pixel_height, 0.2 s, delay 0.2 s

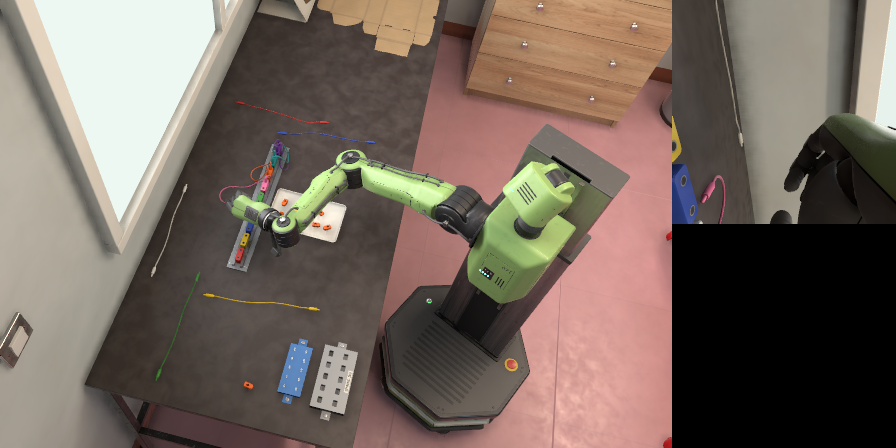R -146 1574 1064, -11 56 82, -96 -26 5, 10, tips 18 29 106, 18 65 108, 6 43 75, -10 40 66. Base. Camera 1669, 6 84 53, 100 -7 0

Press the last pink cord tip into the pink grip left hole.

R241197088479522516501t500500500i500500500m500500500r500500499 B500500500
